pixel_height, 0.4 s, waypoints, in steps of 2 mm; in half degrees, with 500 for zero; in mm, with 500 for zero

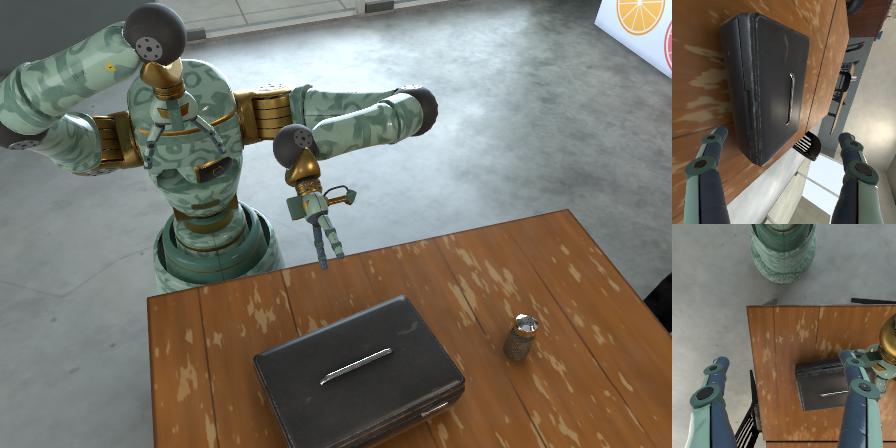R -203 474 587, 0 100 0, 95 0 32, 83, tips 0 -50 96, 0 49 97. L -9 604 516, 30 54 -78, 24 -84 -49, 83, tips 0 50 96, 0 -49 96. Camera 1509, 0 72 70, 100 0 0

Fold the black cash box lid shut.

R184155518 L330255455t500500500i500500500
